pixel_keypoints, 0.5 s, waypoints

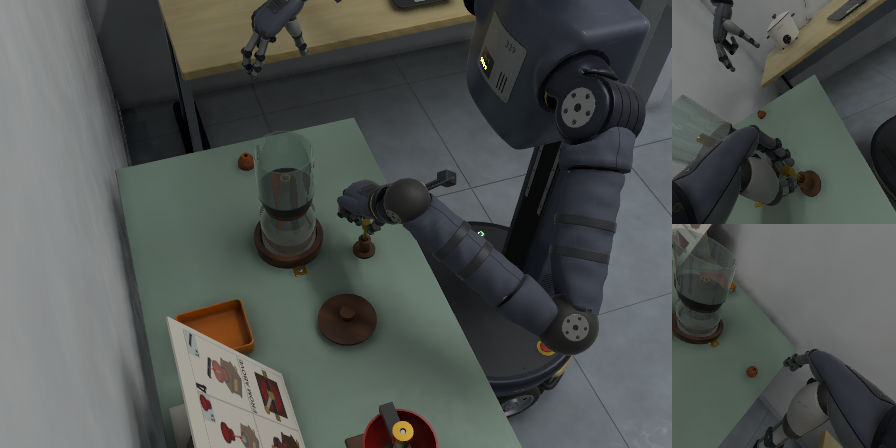R -115 -326 1424, -1 64 77, -84 42 -35, 96, tips 15 -12 123, 24 106 124, 7 107 125, -10 40 66, -21 39 60. L 56 -3 1325, -5 57 82, 54 70 -46, 11, tips 15 -31 125, 24 -57 126, 6 -58 126, -10 -40 66, -22 -39 60. Camera 1107, 1 -63 -77

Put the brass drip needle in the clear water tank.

R438177500t500500500i501500500m500500500l500500499 L535436500532502502526490498t501492498i499502499m500505498r500500497l501500497
